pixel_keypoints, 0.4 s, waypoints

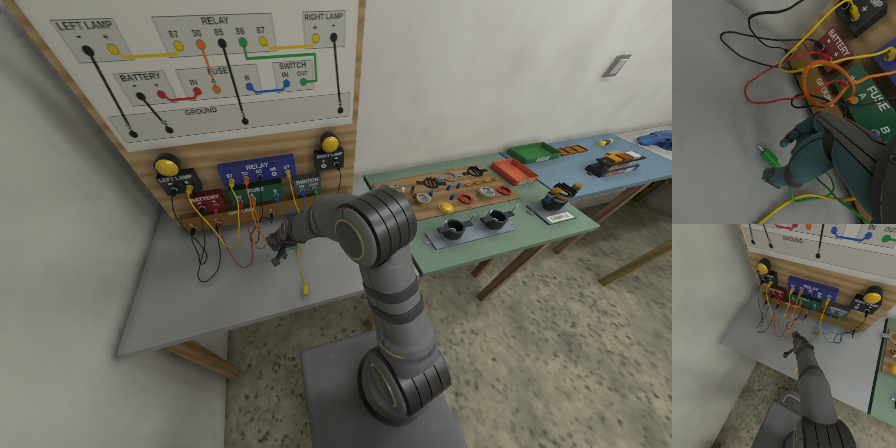R -189 96 759, 2 65 76, -77 -47 43, 23, tips 13 15 105, 12 64 106, 5 36 62. Base. Head -15 48. Camera 669, 0 -67 -74

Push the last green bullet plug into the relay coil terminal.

R435508522446545522439536516t500506500i500491500m500500500 B500500500 E500500
